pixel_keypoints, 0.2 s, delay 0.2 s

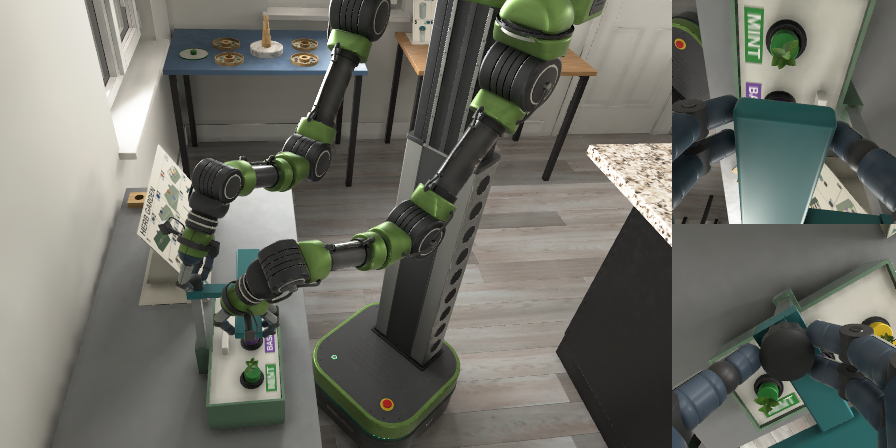R -301 118 1101, -23 71 66, 29 -60 75, 26, tips 0 -22 144, 12 22 146, -12 21 146. L -179 213 1060, -9 62 78, -99 4 -14, 50, tips 0 33 145, 12 -33 146, -12 -34 146. Base. Camera 1916, 6 -77 -64

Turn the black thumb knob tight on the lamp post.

R362514513363592501356569501t500500500i500500500m500501500 L409609500399655501426652499t500487497i500512497m500512498 B500500500
